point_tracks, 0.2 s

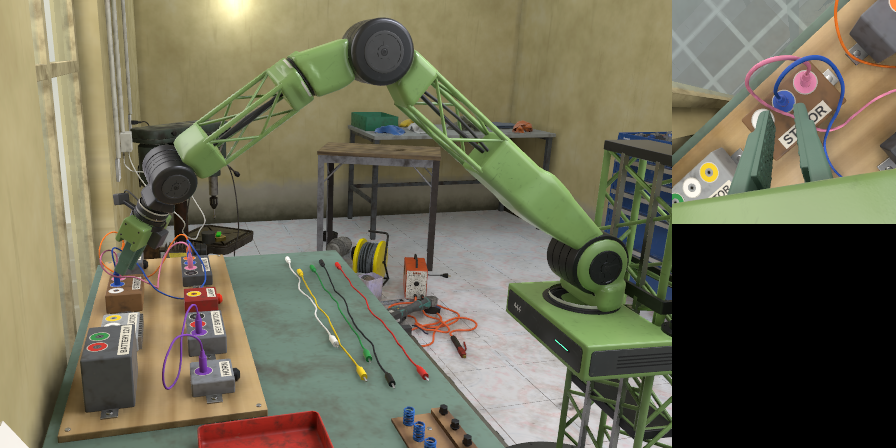R -437 96 1255, -49 79 36, 24 -27 93, 21. Base. Camera 1374, 2 -96 -27
0: (144.6, 223.7, 1.212)
1: (116.6, 273.4, 1.235)
2: (127.9, 266.4, 1.274)
base: (0.000, 0.000, 0.000)

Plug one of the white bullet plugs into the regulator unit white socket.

0: (150.7, 210.9, 1.205)
1: (126.3, 262.6, 1.232)
2: (135.9, 254.4, 1.270)
